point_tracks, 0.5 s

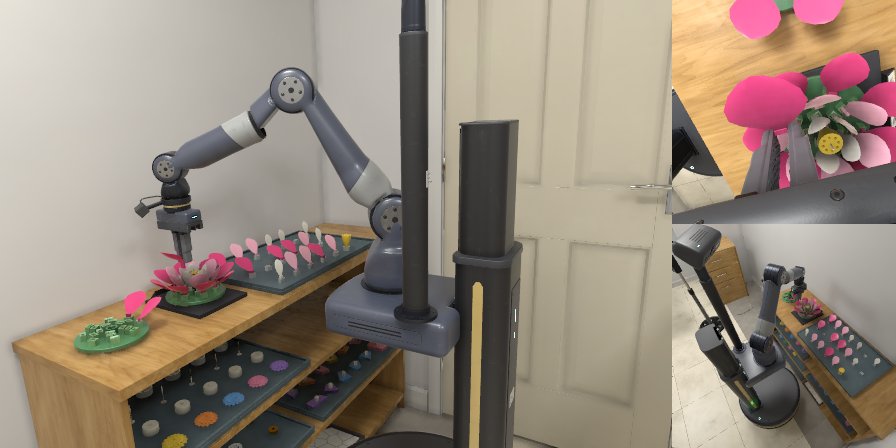R -373 82 1157, 6 97 25, -85 -9 53, 11. Base. Camera 468, -4 -97 -22
0: (176.6, 208.8, 1.127)
1: (187.9, 256.9, 1.149)
2: (179.4, 255.3, 1.166)
base: (0.000, 0.000, 0.000)

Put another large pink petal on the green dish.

0: (127.0, 222.7, 1.015)
1: (141.6, 274.5, 1.045)
2: (128.3, 275.6, 1.041)
